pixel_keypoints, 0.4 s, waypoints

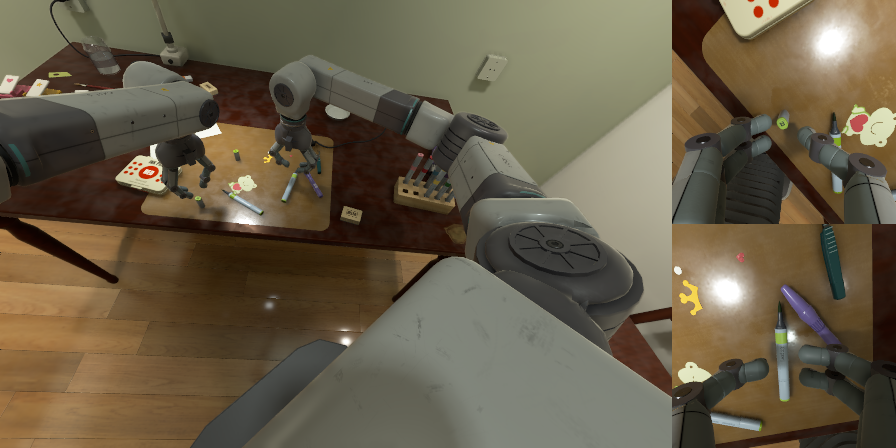R -122 -162 713, -13 53 84, 97 24 0, 25, tips 0 -22 129, 12 21 131, -12 21 130. L -350 -92 608, -20 58 79, 65 -53 55, 25, tips 0 22 145, 12 -20 146, -12 -20 146. Camera 582, 14 -53 -84

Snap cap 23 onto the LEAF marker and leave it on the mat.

R456375520448422516465428517t500500500i500500500m500500500 L339392485368441497347453499t500500500i500500500m500500500
